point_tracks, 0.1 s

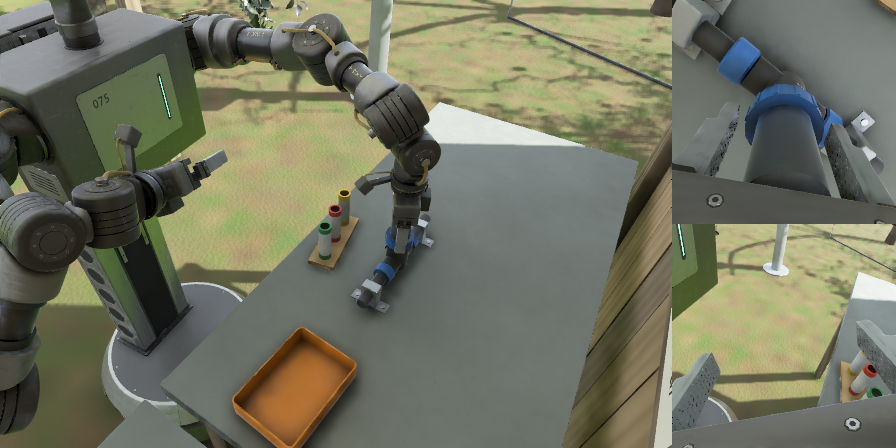R -247 -97 768, 23 -40 89, 92 -21 -33, 110. L 131 19 923, -1 72 69, 11 -68 72, 69. Base. Camera 1602, 1 -73 -69
0: (147.6, 189.4, 0.661)
1: (159.1, 175.3, 0.789)
2: (221.8, 156.1, 0.747)
10: (406.6, 186.5, 0.840)
11: (399.6, 217.7, 0.955)
12: (399.3, 248.3, 0.891)
base: (0.000, 0.000, 0.000)

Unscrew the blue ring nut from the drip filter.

0: (147.6, 189.3, 0.661)
1: (159.1, 175.2, 0.789)
2: (221.8, 156.0, 0.747)
10: (406.2, 186.6, 0.842)
11: (399.2, 217.7, 0.957)
12: (398.9, 248.3, 0.892)
